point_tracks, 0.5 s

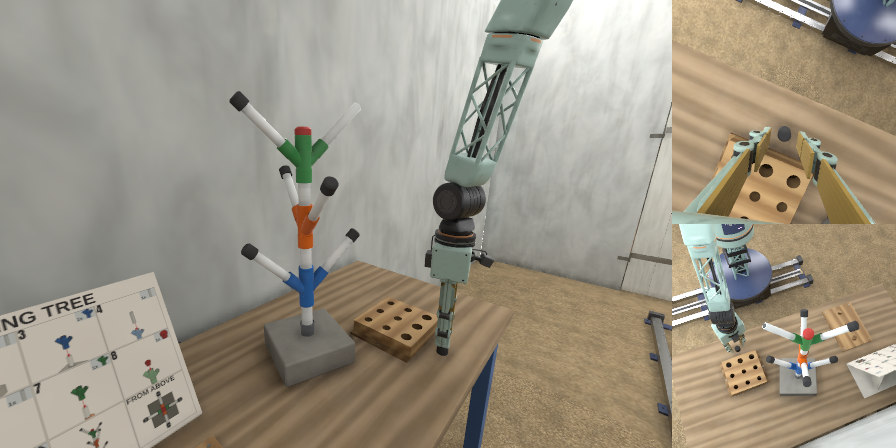R 276 272 786, 0 96 27, -44 24 -87, 52. Camera 534, 1 -96 -27
0: (448.2, 286.9, 0.754)
1: (445.3, 322.4, 0.817)
2: (441.5, 337.6, 0.755)

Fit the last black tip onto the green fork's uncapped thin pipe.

0: (447.6, 294.5, 0.758)
1: (444.8, 329.2, 0.821)
2: (440.9, 344.9, 0.758)
